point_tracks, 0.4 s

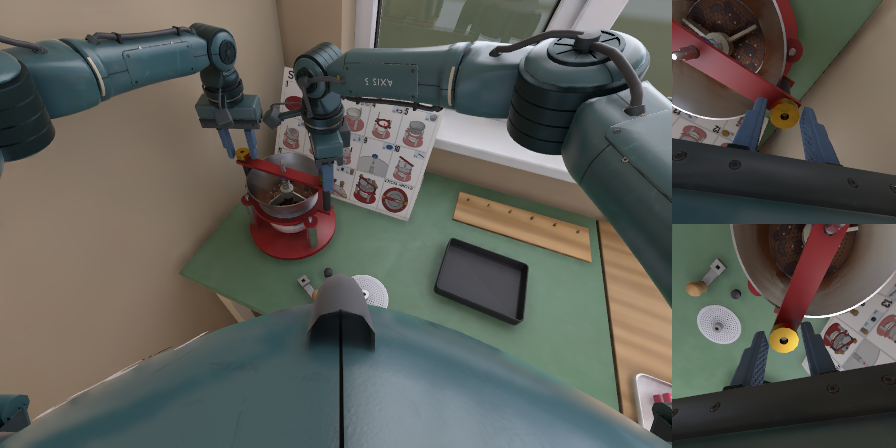R -21 -95 591, 1 61 79, -20 -78 60, 37. L -204 -157 639, -1 61 79, -100 -3 1, 37. Base. Head 1 53. Camera 622, 0 -61 -79
0: (322.1, 123.7, 0.496)
1: (327.4, 185.8, 0.574)
2: (322.2, 166.7, 0.608)
10: (226.1, 98.7, 0.544)
11: (228.4, 150.6, 0.639)
12: (254.7, 151.3, 0.639)
base: (0.000, 0.000, 0.000)
head: (0.012, 0.919)

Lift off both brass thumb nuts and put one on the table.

0: (322.2, 123.6, 0.495)
1: (326.7, 183.4, 0.578)
2: (322.9, 168.9, 0.603)
10: (226.0, 98.5, 0.544)
11: (232.1, 150.5, 0.639)
12: (251.0, 151.1, 0.638)
head: (0.012, 0.917)
